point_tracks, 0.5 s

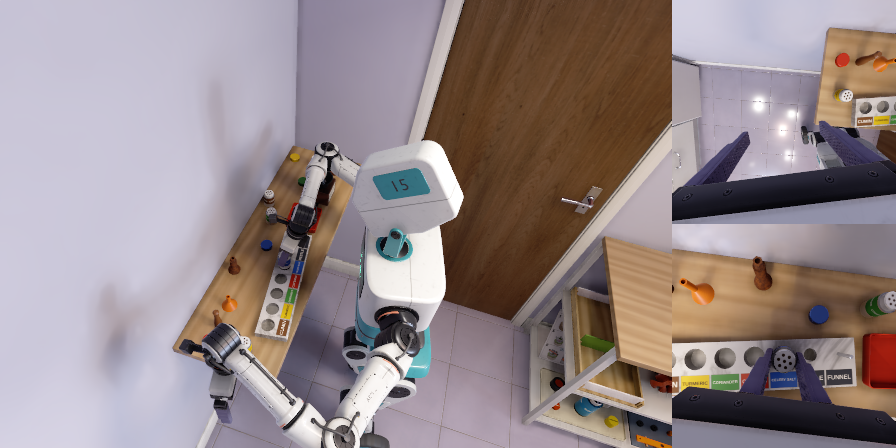R -180 119 1550, -31 56 77, 32 -70 64, 41. L -251 404 1079, -9 65 76, 7 -75 65, 128. Base. Camera 1335, 9 -65 -76
0: (291.6, 238.7, 1.458)
1: (280.1, 263.4, 1.531)
2: (286.9, 250.4, 1.570)
10: (227.5, 369.1, 0.988)
11: (238.7, 359.6, 1.127)
12: (225.1, 420.3, 1.031)
base: (0.000, 0.000, 0.000)

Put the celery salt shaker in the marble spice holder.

0: (291.9, 242.0, 1.472)
1: (279.4, 268.3, 1.539)
2: (288.1, 251.7, 1.589)
